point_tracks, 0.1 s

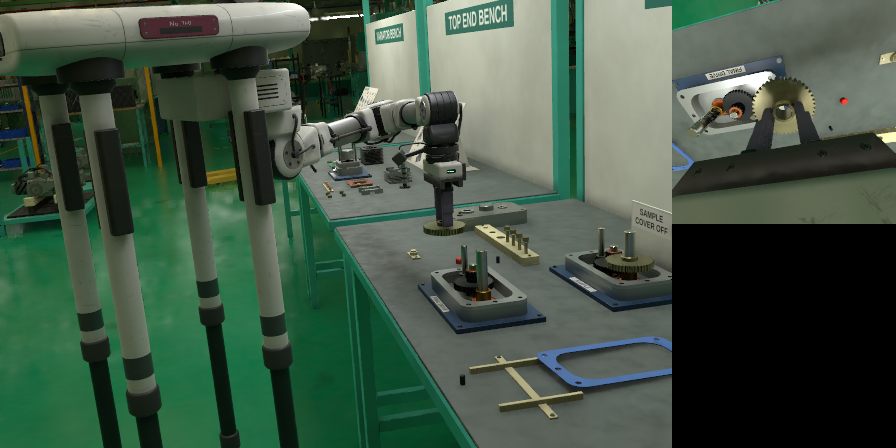R 222 -11 1431, 8 97 23, -17 -22 96, 29. Base. Camera 1309, -9 -97 -23
0: (440.8, 159.6, 1.402)
1: (447.4, 220.4, 1.407)
2: (439.7, 215.3, 1.454)
base: (0.000, 0.000, 0.000)

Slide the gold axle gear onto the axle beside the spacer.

0: (451.0, 156.6, 1.352)
1: (455.7, 218.1, 1.370)
2: (452.3, 215.9, 1.389)
